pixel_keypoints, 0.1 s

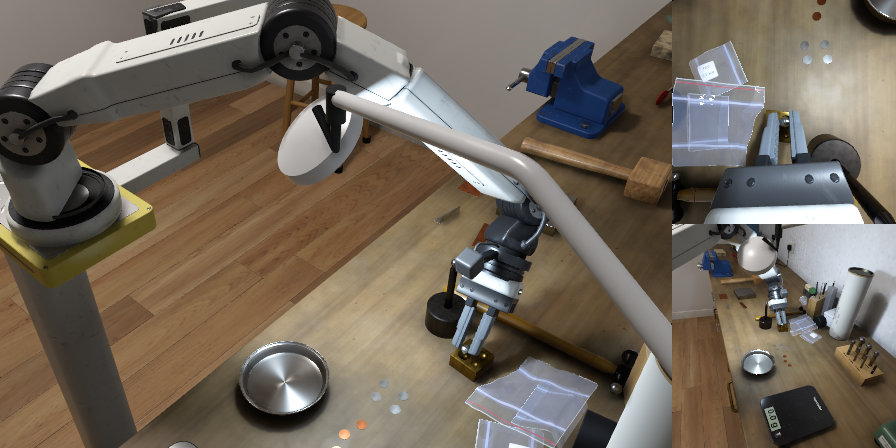R 165 147 816, -37 93 7, -83 -36 43, 12. Camera 669, 1 -78 -63

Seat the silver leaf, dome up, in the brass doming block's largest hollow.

R666546505640686506620671503
